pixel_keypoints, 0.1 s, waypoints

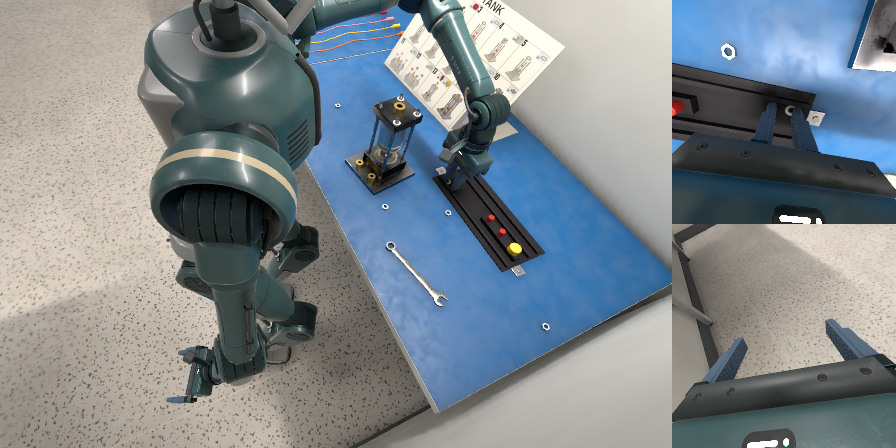R -436 419 988, -86 27 42, 1 -84 55, 110. L 285 -106 876, -7 54 84, -40 -78 48, 22. Base. Camera 1568, 9 -54 -84

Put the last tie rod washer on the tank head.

R373718500336763500348688500 L634380498611426496618441500 B500500500
